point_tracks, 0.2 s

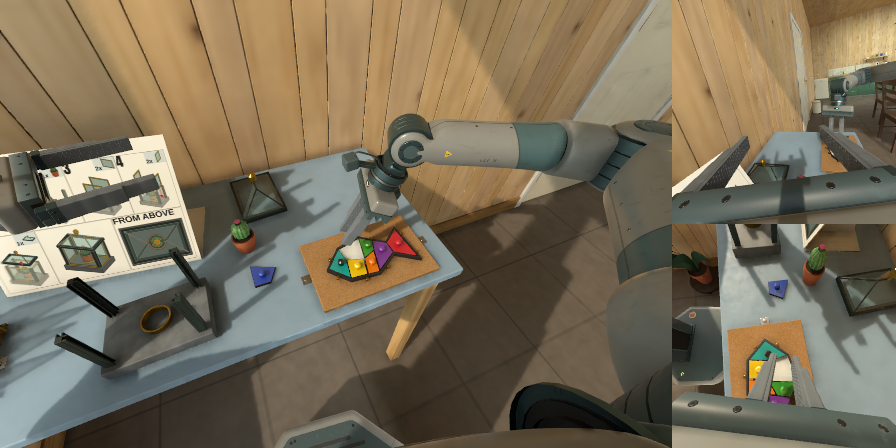R 25 22 655, -38 63 68, -8 -75 66, 28. L -334 -102 472, 75 -40 54, 66 57 -49, 128. Camera 598, 0 -66 -75
0: (370.2, 196.5, 0.574)
1: (347.2, 240.8, 0.640)
2: (345.0, 224.8, 0.671)
10: (39.3, 185.1, 0.408)
11: (148.4, 184.1, 0.436)
12: (120.7, 142.2, 0.508)

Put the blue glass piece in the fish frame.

0: (337.3, 199.5, 0.561)
1: (319.0, 246.1, 0.624)
2: (315.9, 229.8, 0.654)
10: (39.2, 185.1, 0.408)
11: (148.2, 184.2, 0.436)
12: (120.5, 142.1, 0.508)
